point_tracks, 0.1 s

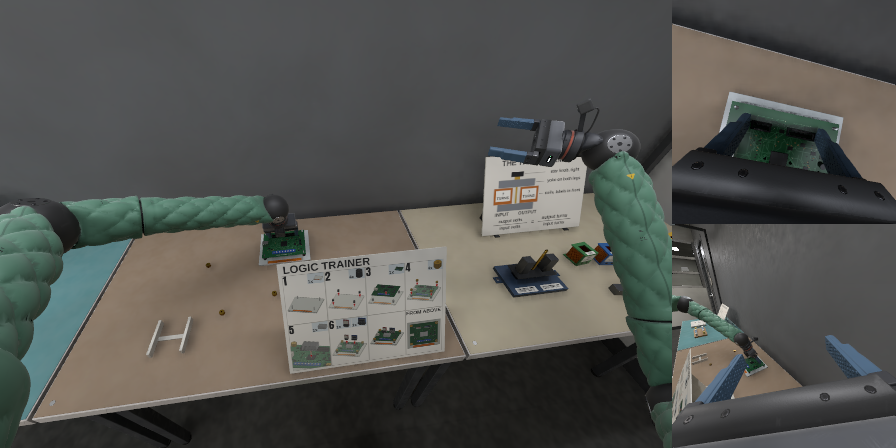R 397 -212 660, -87 -28 41, 47 -75 47, 110. L -202 35 1034, -5 40 92, 99 -10 10, 89. Base. Camera 766, 0 -74 -68
0: (557.9, 143.4, 0.610)
1: (493.2, 152.2, 0.629)
2: (503.1, 120.2, 0.690)
10: (277.5, 219.5, 0.924)
11: (296.4, 230.8, 1.040)
12: (267.4, 233.8, 1.028)
base: (0.000, 0.000, 0.000)

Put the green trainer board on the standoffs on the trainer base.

0: (557.9, 143.3, 0.610)
1: (493.1, 152.2, 0.629)
2: (503.0, 120.2, 0.690)
10: (277.6, 219.5, 0.924)
11: (297.7, 230.7, 1.040)
12: (265.9, 234.0, 1.028)
